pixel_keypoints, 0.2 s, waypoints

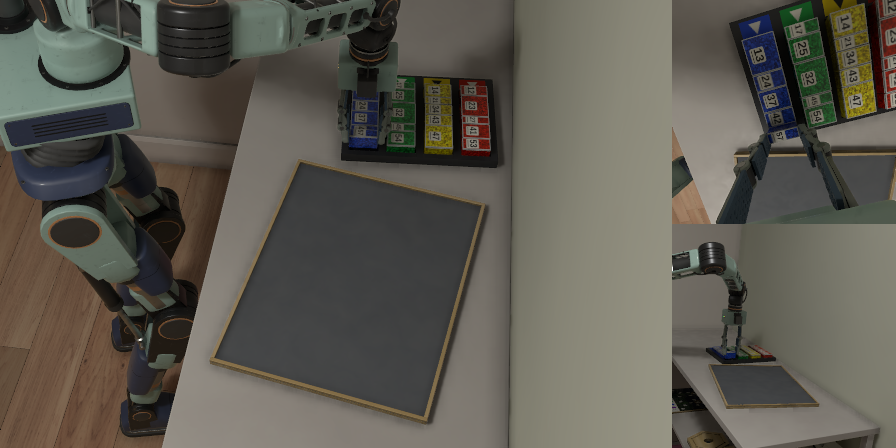R 49 -164 1680, -2 62 79, 100 5 -1, 49. Base. Camera 1288, 2 -62 -79

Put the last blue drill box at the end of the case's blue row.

R529297511509370510544372510 B500500500
